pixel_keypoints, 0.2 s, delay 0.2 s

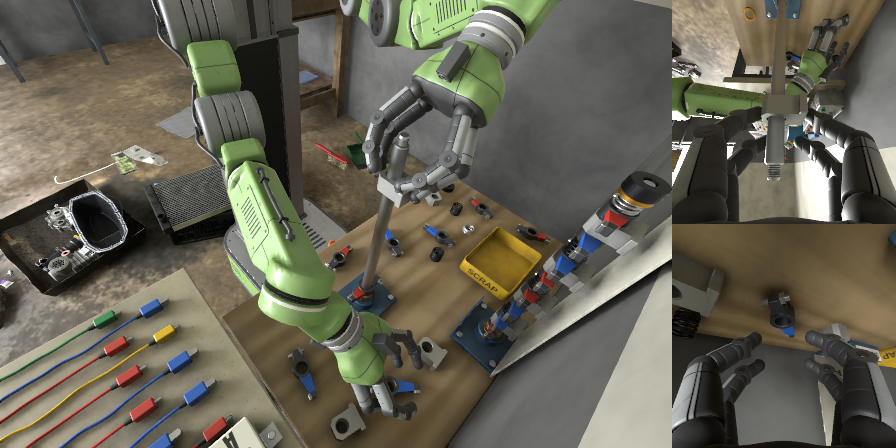R 103 245 477, 60 67 44, 32 -70 63, 48, tips 18 -32 146, 18 32 146, -18 32 147, -18 -32 147. L 69 -56 359, -54 80 24, 66 59 -47, 42, tips 18 28 147, 18 -30 147, -18 -21 145, -18 20 145. Base. Camera 1285, 5 -66 -75

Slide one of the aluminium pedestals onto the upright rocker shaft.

R522676500561772497569700503t500500500i500500500m500500499r500500499 L593419742555538740531508709t500492499i499511497m500502500r500498500 B500500500
